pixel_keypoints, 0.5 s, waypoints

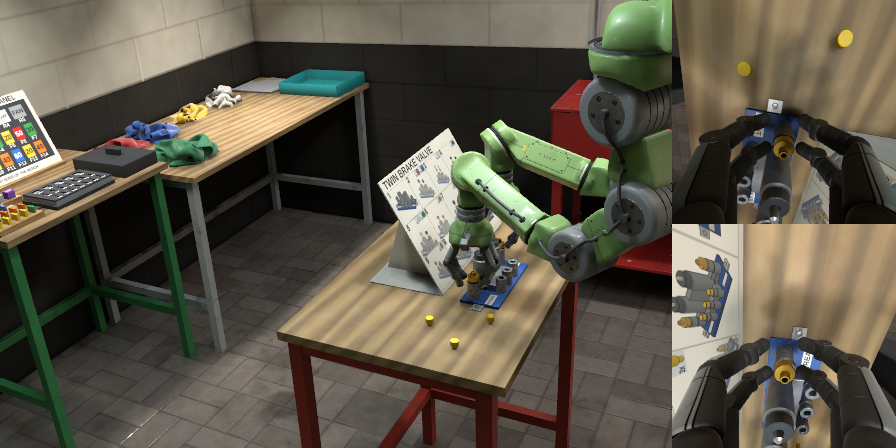R 401 36 1821, 9 91 41, 93 7 -36, 30, tips 18 -23 147, 18 23 147, -18 22 147, -18 -22 147. L 302 121 1654, 9 91 41, -93 -7 36, 28, tips 19 22 146, 18 -22 147, -18 -22 147, -18 22 146. Base. Camera 882, -9 -91 -41

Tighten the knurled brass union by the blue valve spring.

R657453500651522493663519508t500508499i500492499m500492499r500508498 L639507500632582492646577507t500493500i500507500m500503500r500496500 B500500500
